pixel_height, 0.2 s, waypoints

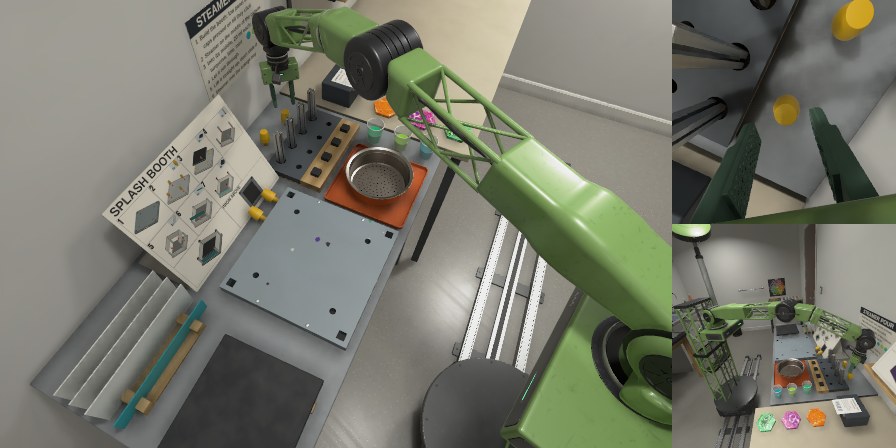R -153 852 999, 5 98 -17, -96 0 -28, 47. Base. Camera 938, 1 84 54, 100 -2 0

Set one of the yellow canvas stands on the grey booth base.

R284106077500500500500 B500500500
